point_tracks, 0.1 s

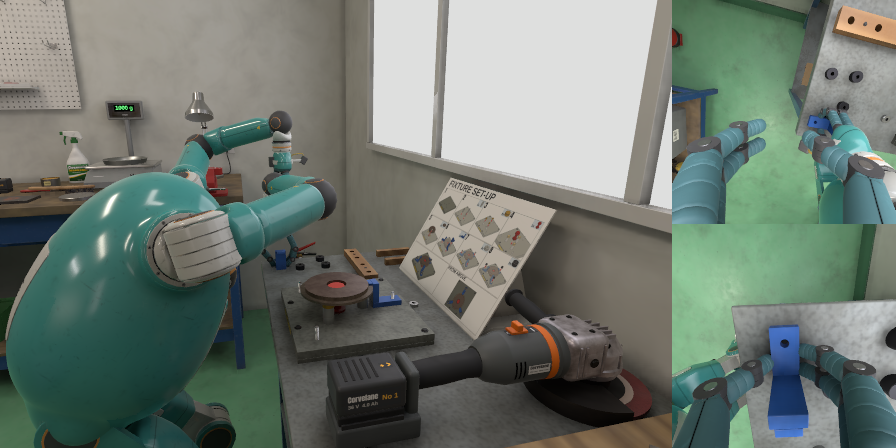R -171 113 1272, 2 96 26, 97 -8 23, 24, tips 0 -19 145, 12 22 146, -12 22 146. L -166 -83 1344, 1 97 25, 38 23 -90, 39, tips 0 29 146, 12 -27 147, -12 -28 147. Base. Camera 455, -1 -97 -26
0: (276.3, 222.2, 1.241)
1: (271.2, 261.3, 1.267)
2: (285.8, 259.8, 1.277)
3: (0.000, -0.019, 0.145)
4: (0.012, 0.022, 0.146)
5: (-0.012, 0.022, 0.146)
10: (281.3, 159.3, 1.313)
11: (285.6, 198.7, 1.317)
12: (280.5, 195.5, 1.370)
13: (0.000, 0.029, 0.146)
14: (0.012, -0.027, 0.147)
15: (-0.012, -0.028, 0.147)
base: (0.000, 0.000, 0.000)

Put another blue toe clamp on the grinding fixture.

0: (276.7, 223.1, 1.242)
1: (274.5, 261.9, 1.270)
2: (284.2, 260.8, 1.276)
3: (0.000, 0.004, 0.134)
4: (0.012, 0.004, 0.139)
5: (-0.012, 0.003, 0.139)
10: (281.4, 159.4, 1.314)
11: (285.7, 198.8, 1.317)
12: (280.7, 195.5, 1.371)
14: (0.012, -0.028, 0.147)
